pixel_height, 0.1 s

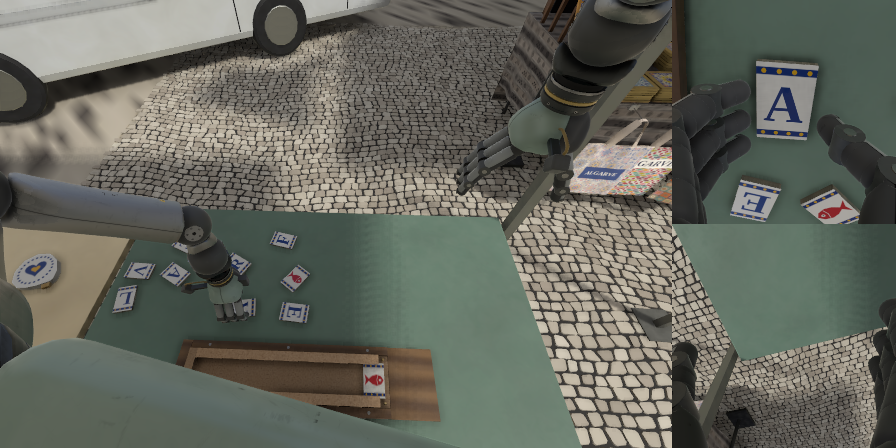R 285 356 346, 0 100 0, -97 0 24, 126, tips 0 -75 145, 23 74 147, 0 74 147, -23 74 147. L -261 763 311, 0 100 -2, -11 2 99, 49, tips 0 34 145, 23 -32 146, 0 -32 146, -23 -32 146. Base. Head 14 53. Camera 809, 0 80 60, 100 0 0

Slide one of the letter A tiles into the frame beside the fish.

R509184453 L238304032500499500491t500495500i500505500m500505500r500505500 B500500500 E499500
